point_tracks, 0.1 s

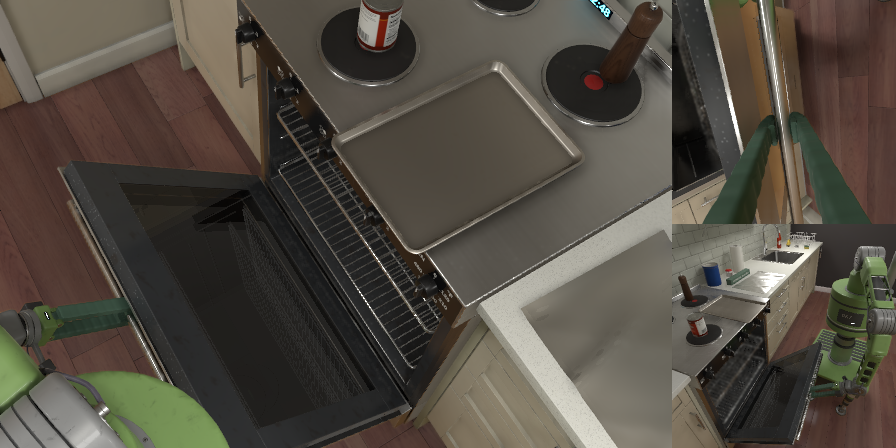R -436 183 1583, 62 -5 78, -58 64 51, 18. Camera 1498, 6 -47 -88
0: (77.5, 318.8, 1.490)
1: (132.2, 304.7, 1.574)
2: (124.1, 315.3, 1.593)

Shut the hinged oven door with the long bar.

0: (84.6, 308.4, 1.473)
1: (137.8, 297.0, 1.560)
2: (133.6, 302.6, 1.571)
